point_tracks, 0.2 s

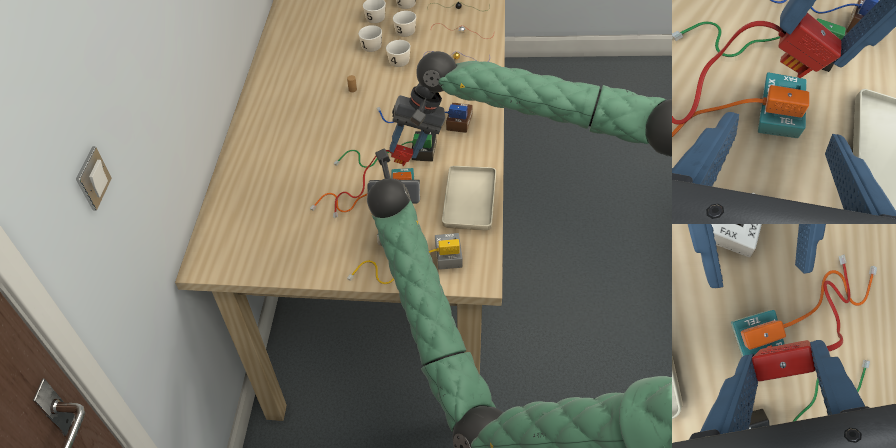R 160 -176 1770, -29 75 60, -96 -25 -15, 44. L 143 -89 1747, 17 -19 97, 98 0 -17, 72. Camera 1369, -13 -65 -75
0: (421.4, 104.9, 1.698)
1: (416.0, 151.5, 1.775)
2: (390.3, 144.4, 1.766)
10: (391.9, 192.3, 1.631)
11: (417.0, 184.1, 1.739)
12: (377.1, 184.5, 1.755)

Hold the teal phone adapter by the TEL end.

0: (425.1, 104.8, 1.721)
1: (415.2, 149.7, 1.798)
2: (394.3, 144.0, 1.785)
10: (398.7, 185.7, 1.646)
11: (420.2, 178.5, 1.758)
12: (380.5, 180.7, 1.769)
